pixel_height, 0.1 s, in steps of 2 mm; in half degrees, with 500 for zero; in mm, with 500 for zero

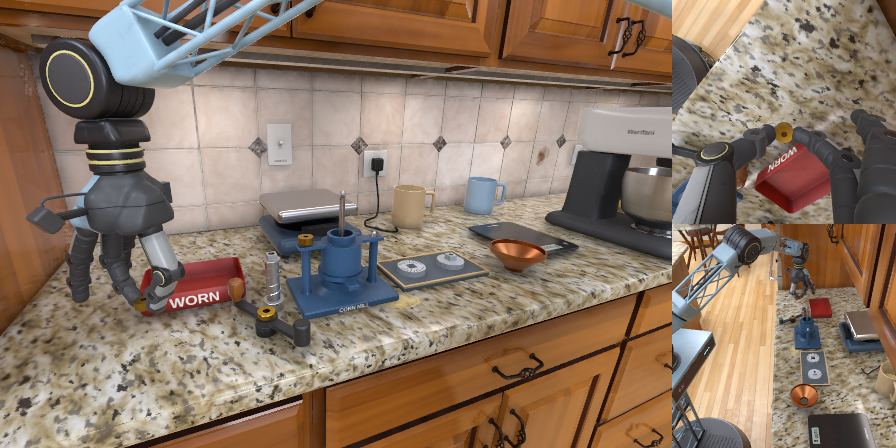R -268 247 412, 1 100 0, -91 1 41, 19, tips 0 -22 174, 30 95 175, 0 20 177, -30 94 176. Camera 1234, 0 31 95, 100 -2 0

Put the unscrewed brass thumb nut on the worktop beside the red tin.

R126315480500499501485t500529486i500500500m500456475r500500500
